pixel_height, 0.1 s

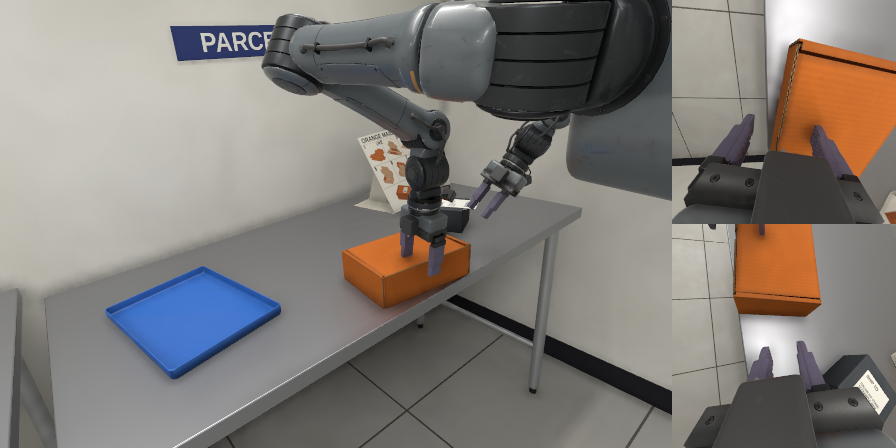R 345 365 958, -62 78 -8, -54 -36 76, 36. L 152 404 772, -5 99 9, -49 -11 87, 80. Base. Camera 490, -3 36 93, 100 9 0

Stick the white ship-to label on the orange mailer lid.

R486202127520492518500 L418257090500500500500 B500500500
